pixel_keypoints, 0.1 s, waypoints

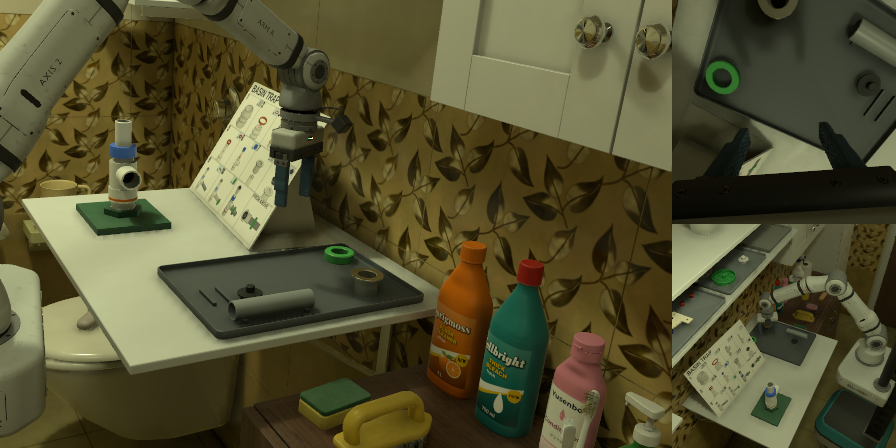R -76 -53 1339, -10 94 31, -44 24 -86, 76. Base. Camera 525, 9 -94 -31

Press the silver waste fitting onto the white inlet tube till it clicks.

R508401476508491479493513474 B499500500
